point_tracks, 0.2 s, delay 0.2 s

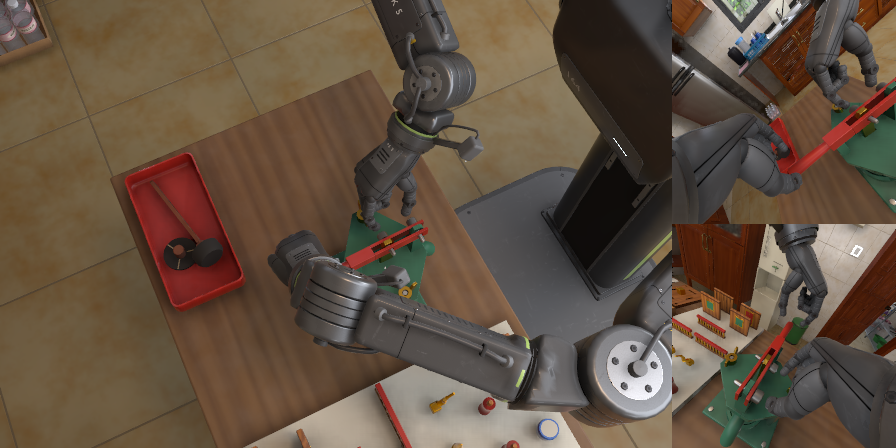R 73 -9 1007, 17 62 76, -88 44 -16, 20, tips 13 17 104, 12 62 105, 6 37 62, -8 34 55, -18 33 50. L -30 63 952, 3 39 92, 46 81 -36, 20, tips 12 -17 104, 12 -62 105, 5 -36 62, -9 -34 55, -18 -33 50. Base. Camera 1148, -3 -39 -92
0: (378.2, 153.6, 0.916)
1: (402.5, 209.5, 1.011)
2: (376.5, 222.5, 1.004)
3: (0.013, 0.017, 0.104)
4: (0.012, 0.062, 0.105)
5: (0.006, 0.037, 0.062)
6: (-0.008, 0.034, 0.055)
7: (-0.018, 0.033, 0.050)
10: (305.8, 237.2, 0.842)
11: (318.8, 286.0, 0.945)
12: (304.5, 259.6, 0.959)
13: (0.012, -0.017, 0.104)
14: (0.012, -0.062, 0.105)
15: (0.005, -0.036, 0.062)
16: (-0.009, -0.034, 0.055)
17: (-0.018, -0.033, 0.050)
base: (0.000, 0.000, 0.000)

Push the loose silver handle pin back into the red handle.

0: (373.2, 142.7, 0.917)
1: (399.3, 198.2, 1.013)
2: (370.5, 213.0, 1.006)
3: (0.013, 0.012, 0.104)
4: (0.012, 0.067, 0.105)
5: (0.005, 0.037, 0.062)
6: (-0.008, 0.034, 0.054)
7: (-0.017, 0.033, 0.050)
10: (309.8, 238.8, 0.828)
11: (323.4, 288.3, 0.932)
12: (305.7, 257.5, 0.948)
13: (0.012, -0.011, 0.104)
14: (0.012, -0.068, 0.105)
15: (0.005, -0.036, 0.063)
16: (-0.008, -0.034, 0.055)
17: (-0.017, -0.033, 0.049)
